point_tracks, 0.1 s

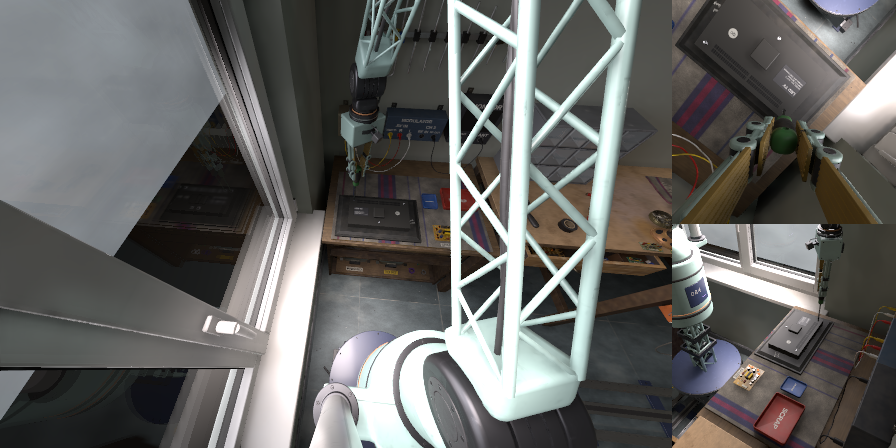R 85 -207 894, 0 54 84, -88 40 -26, 30. Camera 882, 0 -54 -84
0: (359.1, 146.0, 0.793)
1: (361.8, 168.9, 0.900)
2: (350.9, 173.2, 0.888)

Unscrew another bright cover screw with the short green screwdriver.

0: (358.9, 146.9, 0.797)
1: (358.3, 170.8, 0.900)
2: (354.2, 172.8, 0.894)
